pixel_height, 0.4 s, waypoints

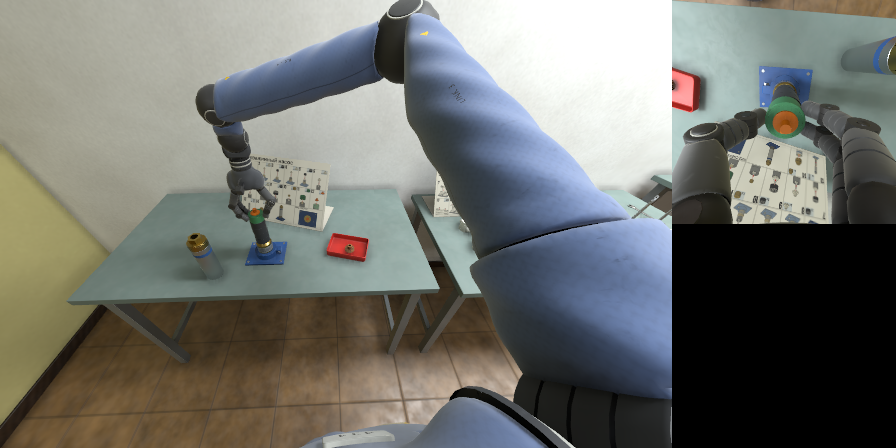R -281 491 615, 0 100 -1, -100 0 -4, 42, tips 0 -33 176, 15 31 178, -15 32 178. Base. Head -16 41. Camera 704, 0 66 75, 100 0 0

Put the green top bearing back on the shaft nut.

R255212214501500500502t500498500i500502500m500502500 B500500500 E501500
